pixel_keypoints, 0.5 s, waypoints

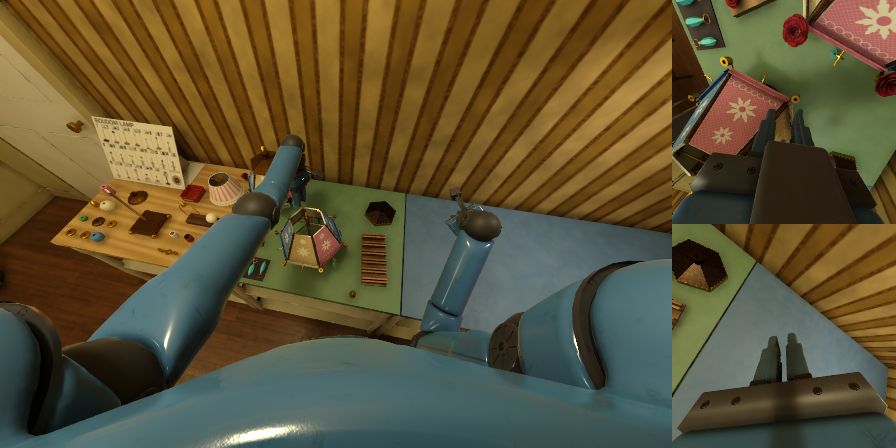R 402 -23 737, 28 -13 95, 75 -59 -30, 13. L -142 -92 882, -1 71 70, 46 -62 64, 25. Base. Camera 884, 0 -54 -84

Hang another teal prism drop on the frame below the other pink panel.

R630494500 L425458548435495522424500534 B500500500
